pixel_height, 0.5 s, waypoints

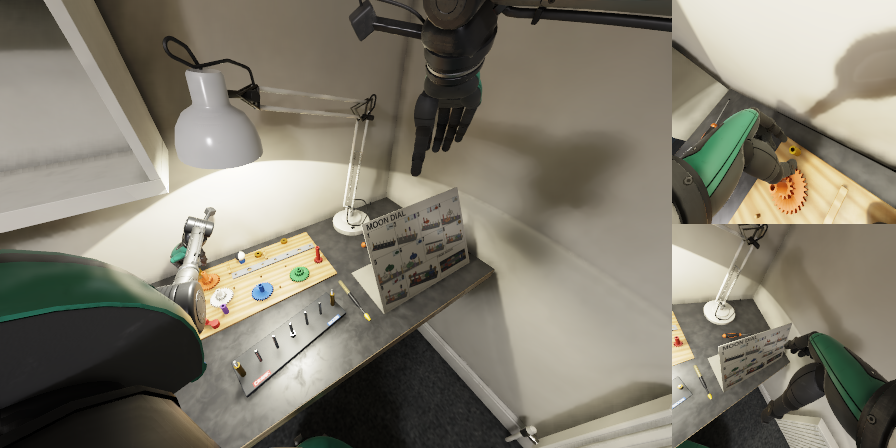R 146 147 369, 0 100 0, 47 0 88, 96, tips 15 -12 123, 21 106 124, 4 106 125, -13 107 122, -28 104 102. L -511 601 543, 1 99 10, 100 -1 0, 18, tips 15 -24 124, 15 -70 126, 6 -44 74, -10 -40 66, -21 -39 59. Base. Camera 671, -1 62 78, 100 2 0

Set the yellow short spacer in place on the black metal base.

R423154524 L197269036500500500493t500496500i500506500m500500500r500500500l499500500 B500500500
